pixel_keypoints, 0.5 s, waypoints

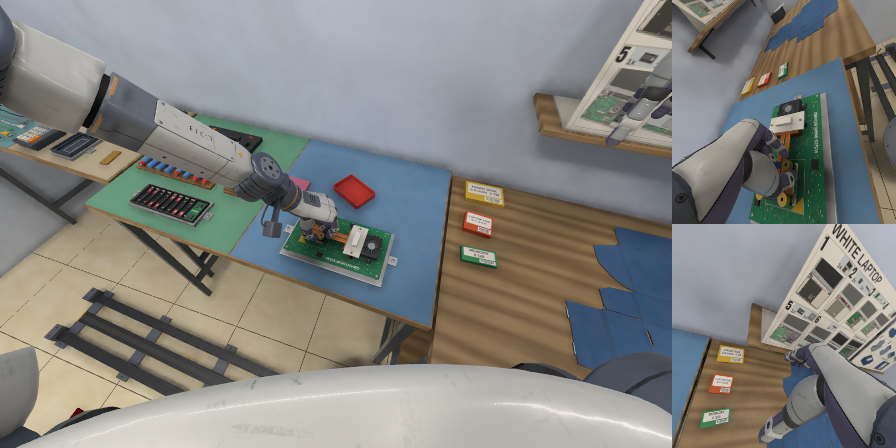R 416 -148 349, 0 59 81, 73 -55 40, 96, tips 15 -12 123, 21 106 124, 4 106 125, -13 107 122, -28 104 102. L -35 28 599, 0 59 81, -98 14 -10, 10, tips 15 -29 124, 15 -65 125, 6 -43 74, -10 -40 66, -21 -39 60. Base. Head -5 54. Camera 561, 0 -59 -81

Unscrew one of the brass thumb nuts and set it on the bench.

R881182500 L482468503481508520488523484t500499500i499501500m500500500r500500500l500500500
